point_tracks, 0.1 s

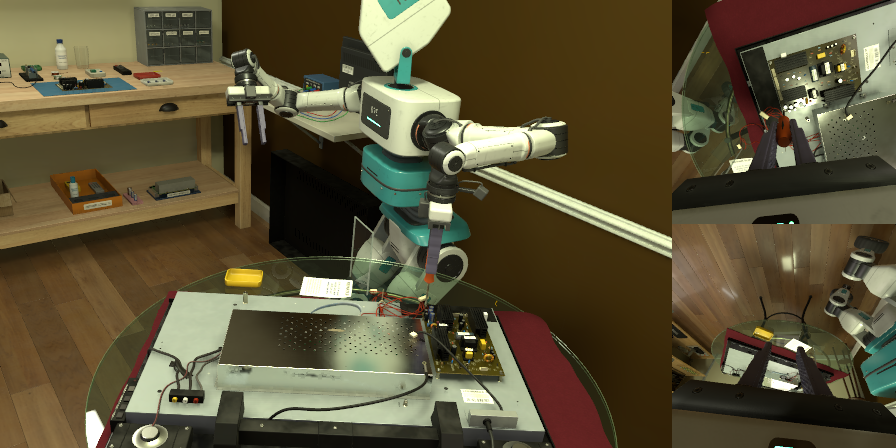R -249 -255 1907, 15 98 -14, 93 -9 35, 46. L 220 95 1446, -6 91 42, -12 41 -90, 23. Base. Camera 888, 6 -91 -42
0: (248.0, 101.8, 1.923)
1: (242.6, 139.8, 1.895)
2: (263.6, 138.7, 1.918)
10: (437.1, 216.7, 1.396)
11: (430.5, 268.4, 1.427)
12: (430.2, 259.8, 1.465)
base: (0.000, 0.000, 0.000)

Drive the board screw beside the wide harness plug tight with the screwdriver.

0: (247.8, 102.0, 1.923)
1: (242.5, 140.0, 1.894)
2: (263.6, 138.9, 1.917)
10: (436.9, 218.7, 1.398)
11: (428.2, 267.5, 1.440)
12: (432.1, 264.3, 1.456)
